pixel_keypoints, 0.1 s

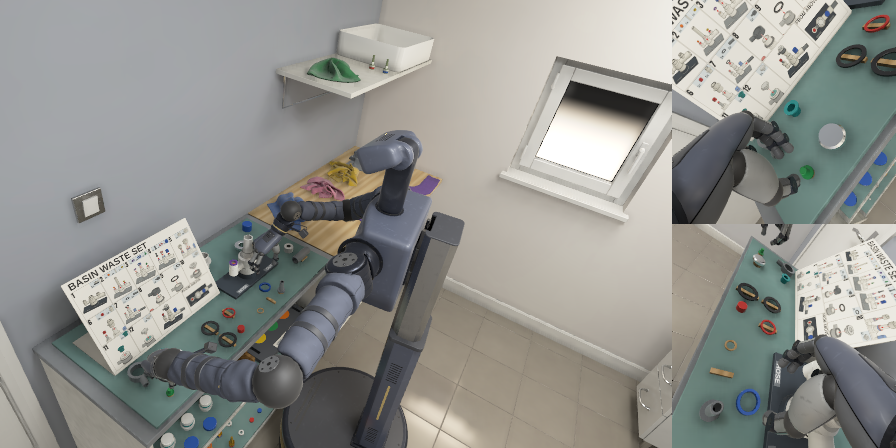R -253 150 1486, -15 81 57, -73 30 -61, 59, tips 15 11 124, 24 84 125, 6 85 125, -10 40 66, -21 39 59. L -453 418 1123, -15 81 57, 61 53 -59, 27, tips 15 -26 124, 24 -67 125, 6 -68 125, -10 -40 66, -22 -39 59. Base. Camera 1131, 14 -81 -57

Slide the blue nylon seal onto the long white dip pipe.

R431535517437567515422579518t500499500i500501500m500499500r500500499l500500500 L329686500335737502330721498t500500500i500500501m500501500r500500500l500500500 B500500500
